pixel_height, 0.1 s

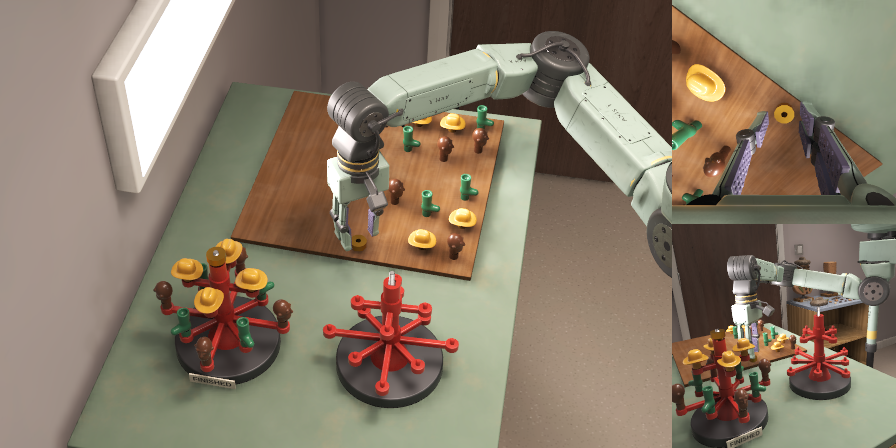R 15 1269 1241, 0 100 0, -92 0 -39, 40. Base. Camera 1320, -1 71 70, 100 2 0

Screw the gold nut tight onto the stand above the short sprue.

R357236035500500500500 B500500500
